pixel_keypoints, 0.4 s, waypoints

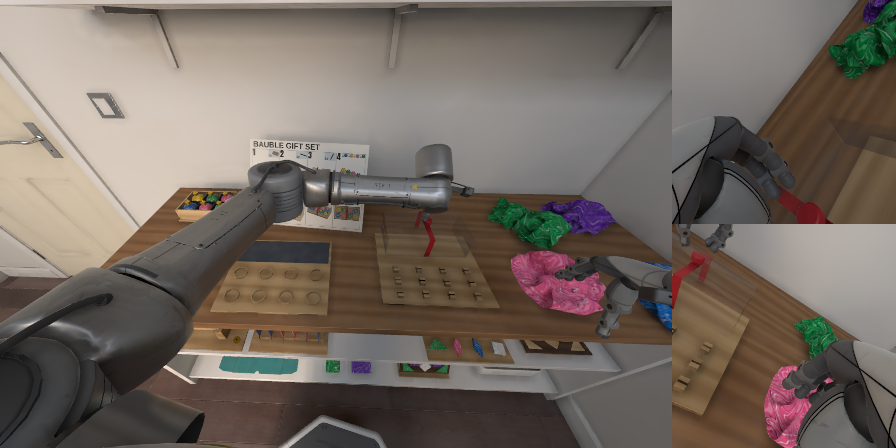R 490 152 448, 0 74 67, 24 -65 72, 104, tips 9 -10 133, 25 112 135, 6 113 135, -11 113 131. L 286 -35 695, 0 74 67, -52 58 -63, 41, tips 14 -22 134, 25 -80 135, 7 -79 135, -10 -44 71. Base. Head 14 42. Camera 1373, 0 -74 -67

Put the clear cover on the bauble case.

R795556500t500500500i500500500r500500500 L602432500589490504593476496t500499500i500501500m500501500r500500501 B500500500
